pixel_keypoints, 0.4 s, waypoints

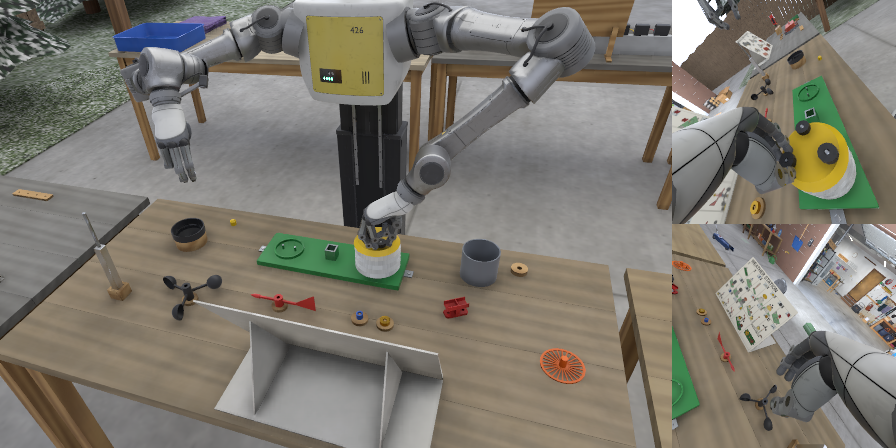R -334 -121 1092, 7 80 60, 19 57 -80, 33, tips 15 26 134, 25 75 135, 7 75 135, -11 44 71. L 109 42 1157, 7 80 59, 100 -7 -2, 17, tips 16 -34 134, 26 -69 135, 6 -67 134, -11 -45 62. Base. Camera 847, -7 -80 -59

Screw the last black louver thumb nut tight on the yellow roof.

R339345501354412499352425504t500500500i500500500r500500500 L542462501549525499540523502t500486496i499507498m499505498r500499498
